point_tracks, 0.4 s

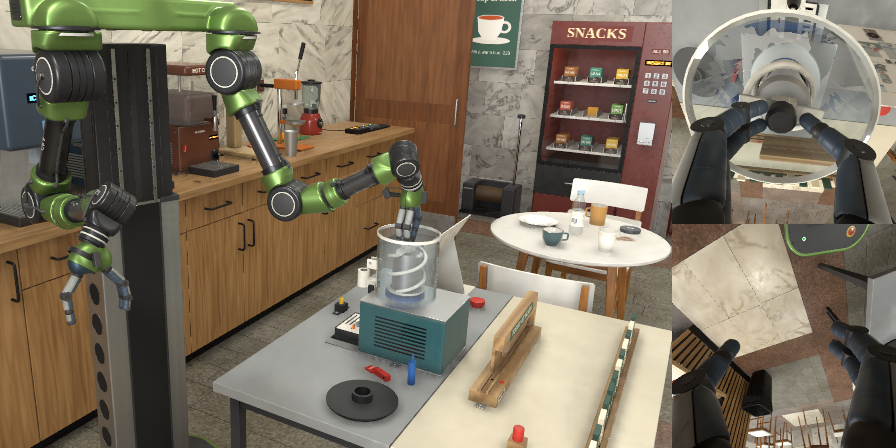R -514 187 1388, 10 98 16, 73 -18 66, 100, tips 0 -59 145, 12 58 147, -12 58 146. L 201 36 1754, -4 97 26, 49 -21 85, 35, tips 0 26 145, 12 -25 147, -12 -26 146. Base. Camera 1623, 3 -96 -29
0: (88.4, 255.5, 1.369)
1: (69.6, 317.2, 1.349)
2: (123.6, 302.2, 1.427)
3: (0.000, -0.059, 0.145)
4: (0.012, 0.058, 0.147)
5: (-0.012, 0.058, 0.146)
10: (411.4, 193.3, 1.723)
11: (412.3, 234.0, 1.777)
12: (404.5, 238.5, 1.731)
13: (0.000, 0.026, 0.145)
14: (0.012, -0.025, 0.147)
15: (-0.012, -0.026, 0.146)
base: (0.000, 0.000, 0.000)

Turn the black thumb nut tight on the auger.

0: (88.4, 255.4, 1.369)
1: (69.5, 317.1, 1.349)
2: (123.6, 302.1, 1.427)
10: (411.1, 193.3, 1.723)
11: (410.0, 234.8, 1.767)
12: (406.5, 237.5, 1.741)
13: (0.000, 0.010, 0.140)
14: (0.012, -0.012, 0.143)
15: (-0.012, -0.014, 0.144)
